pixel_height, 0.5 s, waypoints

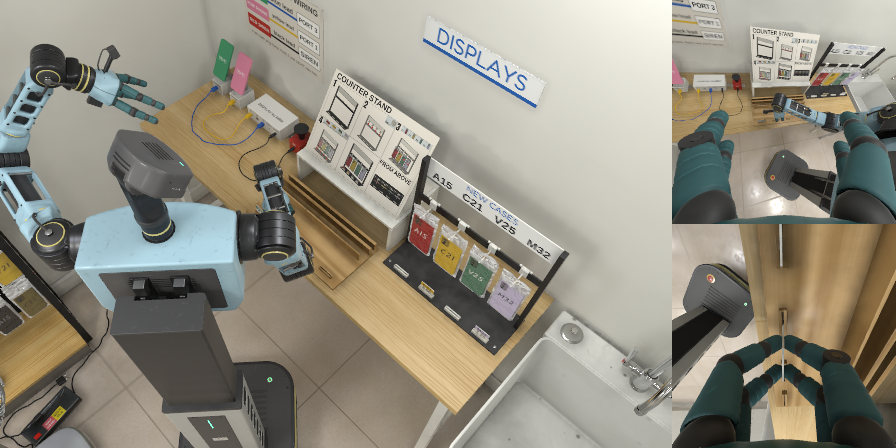R -165 1499 1026, 14 98 -12, 71 -1 70, 0, tips 19 -7 130, 19 6 130, -19 5 131, -19 -8 130. L -436 921 974, 70 67 26, 52 -23 -82, 112, tips 19 66 131, 19 -66 131, -19 -66 131, -19 66 131. Base. Camera 1587, 1 83 56, 100 -1 0

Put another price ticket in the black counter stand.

R311235115510500488500t500511494i500482490m500482490r500518491 L146100666500500500500 B500500500
